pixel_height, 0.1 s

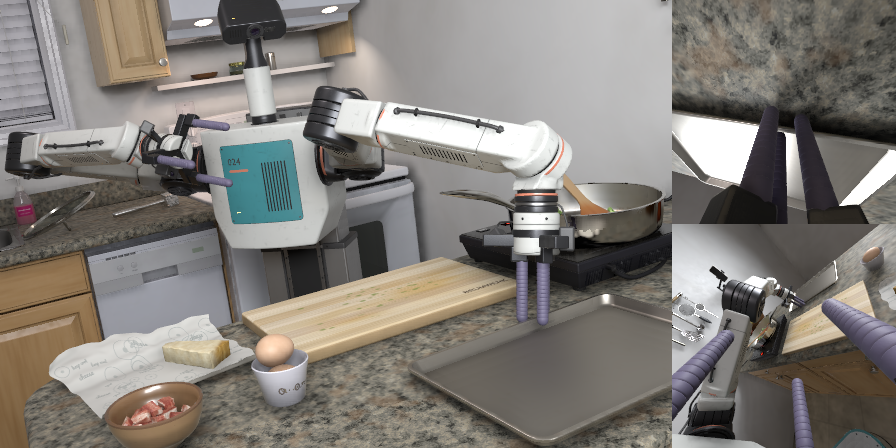R -262 145 1408, 80 16 -57, -58 0 -81, 116. L 251 408 1028, -13 97 -20, 73 23 64, 24. Camera 424, -3 21 98, 99 13 0

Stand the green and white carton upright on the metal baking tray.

R214157279500500500500 L537315016500504499483
